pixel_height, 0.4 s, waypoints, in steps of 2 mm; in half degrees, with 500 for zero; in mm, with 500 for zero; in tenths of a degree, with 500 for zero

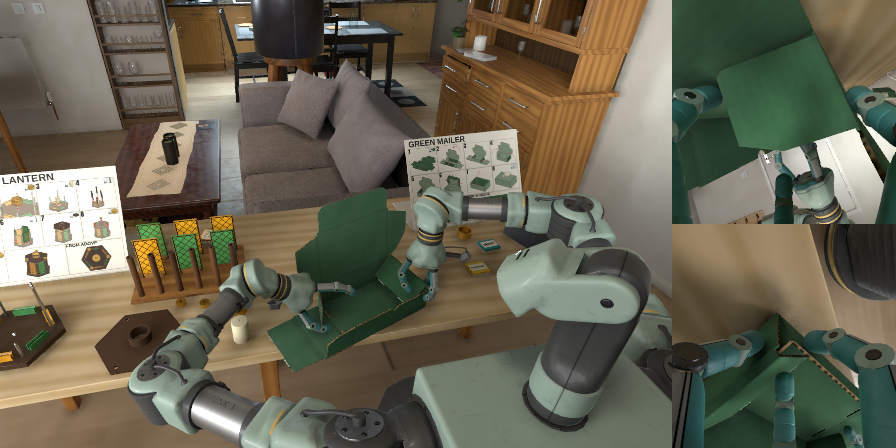R 225 738 804, -2 100 -6, -65 -6 -75, 40, tips 0 -28 146, 24 14 147, -24 14 147. L 2 745 764, 76 57 32, -41 3 91, 111, tips 0 64 147, 55 -32 147, -55 -32 147. Base. Camera 1605, 1 56 83, 100 -1 0

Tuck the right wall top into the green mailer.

R416290426494517489501t500500500i500500500m500500500 L333304424502501501516t500492500i533499490m500500500 B500500500
